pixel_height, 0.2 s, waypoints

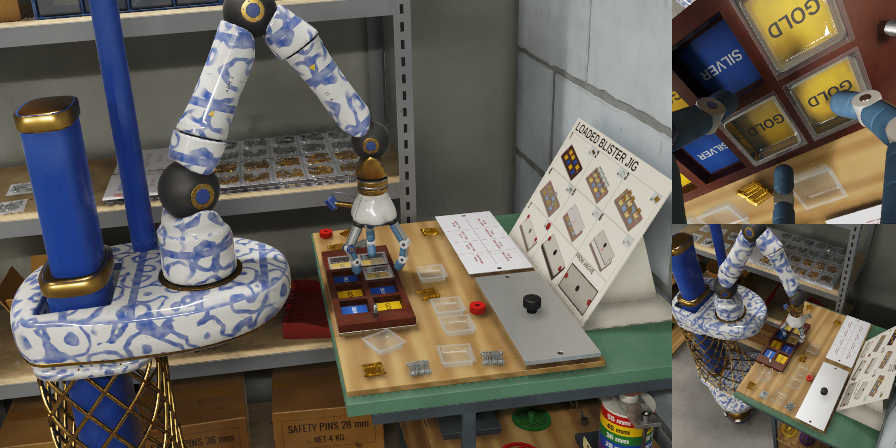R 34 711 1490, -1 100 -1, 80 1 59, 78, tips 0 -47 147, 41 24 147, -41 23 147. Base. Camera 766, -3 39 92, 100 6 0

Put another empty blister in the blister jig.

R376258058500500500501t500500500i501501500m500500500
